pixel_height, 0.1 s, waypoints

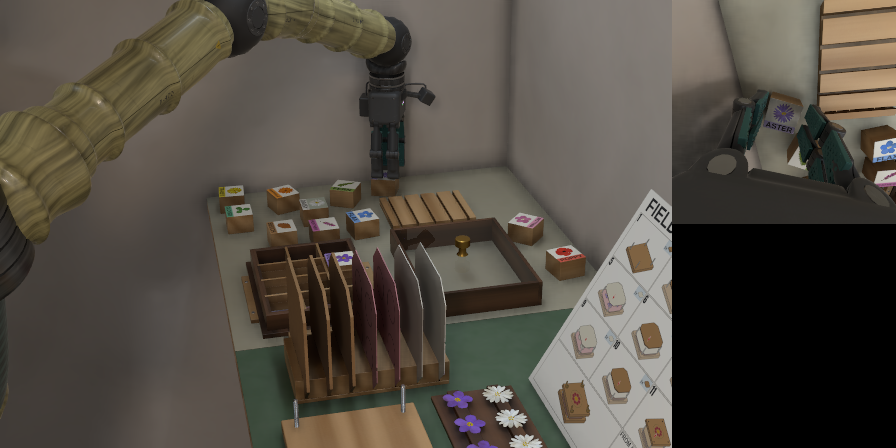R 69 773 1863, 0 100 -1, -21 -1 -98, 51. Base. Camera 832, -2 43 90, 100 4 0

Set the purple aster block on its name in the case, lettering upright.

R388167048 B500500500
